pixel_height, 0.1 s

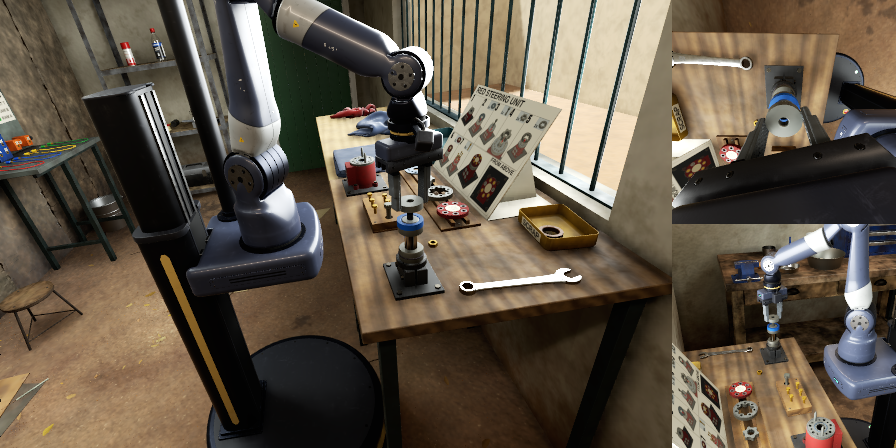R 103 302 608, 0 100 0, -92 0 -39, 48. Base. Camera 491, -6 48 87, 99 12 0

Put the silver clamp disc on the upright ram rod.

R409202182500500500489 B500500500
